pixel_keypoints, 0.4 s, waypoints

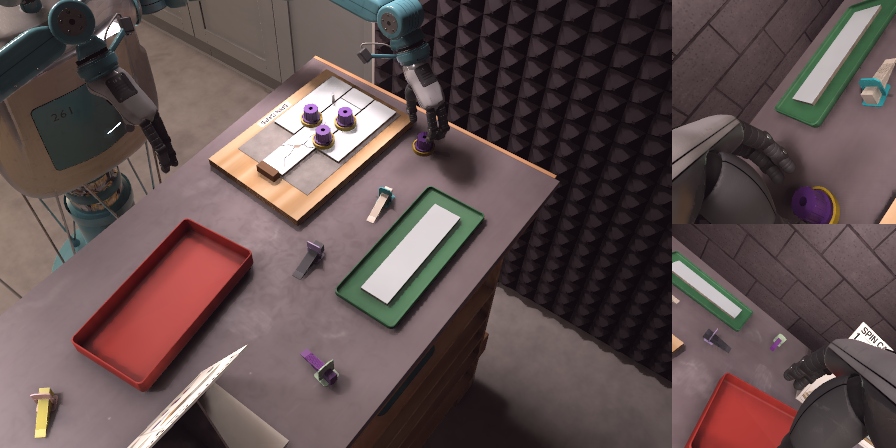R -309 -133 1235, 3 62 79, 69 56 -47, 96, tips 15 -12 123, 21 106 124, 4 106 125. L 176 -196 1502, 4 62 78, -55 -64 54, 48, tips 14 -14 124, 24 -77 125, 7 -77 126. Base. Camera 1130, -3 -62 -79

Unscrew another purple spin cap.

R296297500 L553259493542314495562346491t500500500i500500500m500498500
